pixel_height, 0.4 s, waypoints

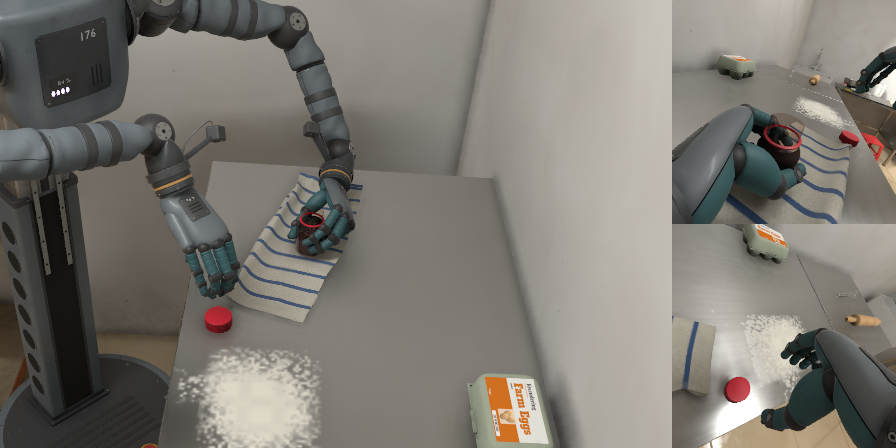R -125 882 996, 0 100 -1, 71 0 -70, 70, tips 15 4 124, 21 89 125, 4 89 125, -13 89 121, -27 90 109. L 18 977 1199, -59 49 -64, -60 27 75, 26, tips 25 -26 123, 22 -66 124, 4 -68 125, -11 -44 55, -22 -42 50. Camera 1010, 5 61 79, 100 -8 0

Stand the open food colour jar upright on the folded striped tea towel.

R206265140500500500501t500500500i500500500m500500500r500500500l500502499 L303240031500500500505t500503500i499498500m499497500r500500501l500500500
